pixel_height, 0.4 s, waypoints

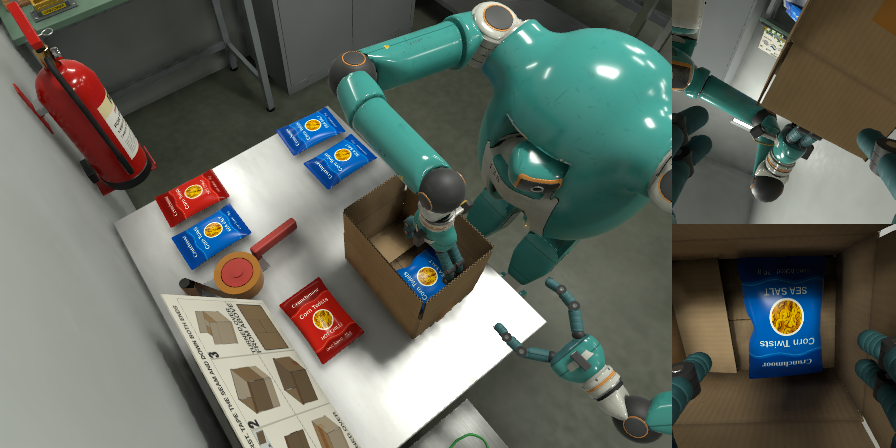R 153 818 417, 6 100 4, 60 0 -80, 105, tips 0 -62 146, 12 60 147, -12 60 147. L 318 808 296, -58 -2 81, -73 44 -52, 106, tips 0 62 145, 12 -61 147, -12 -61 147. Base. Camera 987, -4 86 52, 100 4 0

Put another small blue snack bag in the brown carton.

R418211242499499502501t500499500i500500500m500500500 L526307179500500500501t500500500i500500500m500500500
